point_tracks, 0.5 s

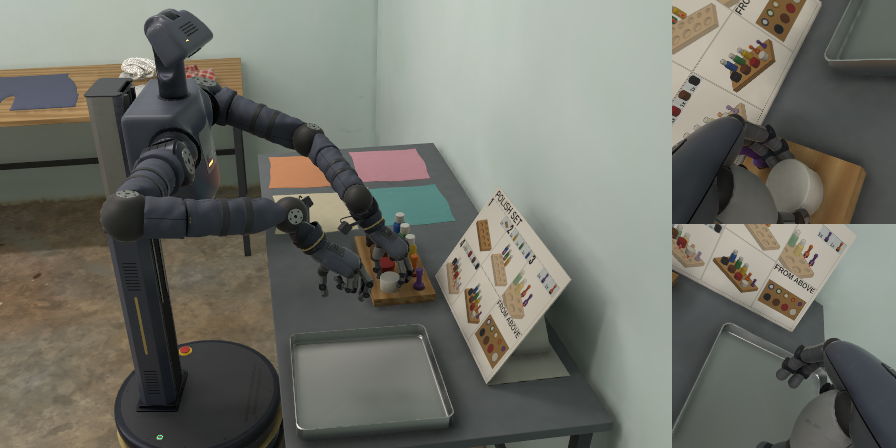R 16 146 1484, 2 86 50, 100 3 -9, 62, tips 15 8 124, 24 85 126, 6 85 126, -10 40 66, -22 39 59. L 140 138 1776, 1 86 51, -86 -25 44, 44, tips 15 -16 124, 24 -75 126, 6 -75 125, -10 -43 56, -22 -42 51. Base. Camera 1070, -1 -86 -50
0: (342.0, 243.6, 1.423)
1: (323.5, 290.3, 1.487)
2: (361.7, 292.0, 1.480)
3: (0.015, 0.008, 0.124)
4: (0.024, 0.085, 0.126)
5: (0.006, 0.085, 0.126)
6: (-0.010, 0.040, 0.066)
7: (-0.022, 0.039, 0.059)
10: (391.0, 237.0, 1.715)
11: (378.4, 273.3, 1.790)
12: (400.9, 280.5, 1.762)
13: (0.015, -0.016, 0.124)
14: (0.024, -0.075, 0.126)
15: (0.006, -0.075, 0.125)
16: (-0.010, -0.043, 0.056)
17: (-0.022, -0.042, 0.051)
base: (0.000, 0.000, 0.000)

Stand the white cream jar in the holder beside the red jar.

0: (341.9, 243.6, 1.423)
1: (323.5, 290.3, 1.487)
2: (361.7, 291.9, 1.480)
7: (-0.021, 0.039, 0.059)
10: (391.0, 238.0, 1.716)
11: (380.9, 275.0, 1.788)
12: (398.3, 280.5, 1.766)
13: (0.016, -0.034, 0.121)
14: (0.023, -0.066, 0.124)
15: (0.006, -0.066, 0.123)
16: (-0.010, -0.044, 0.055)
